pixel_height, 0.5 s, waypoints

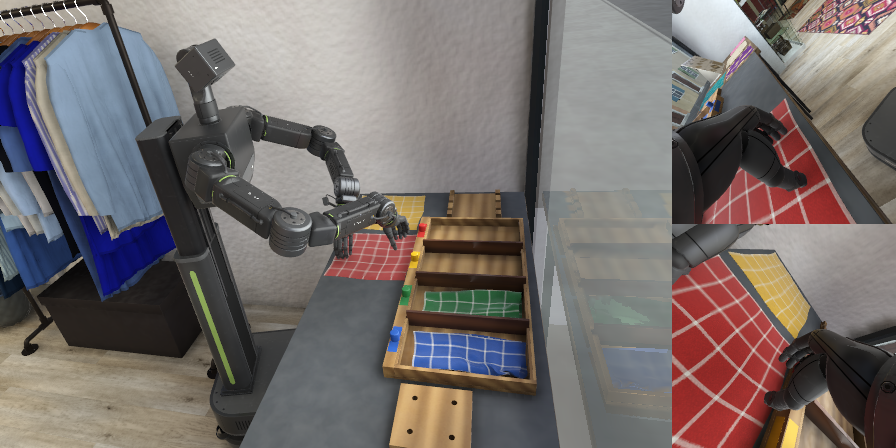R 68 789 1231, 17 99 -5, 26 0 97, 44, tips 12 11 105, 18 67 106, 3 67 105, -11 68 102, -23 70 92. L -103 824 1277, 0 100 0, 27 0 96, 58, tips 12 -4 105, 18 -75 106, 3 -74 105, -10 -74 103, -23 -73 92. Base. Camera 844, -7 49 87, 99 15 0

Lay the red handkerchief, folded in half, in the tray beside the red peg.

R395241054500500500501t500500500i500500500m500499500r500500500l500499500 L342251011500500500500i500500500m500500500r500500500l499497499 B500500500
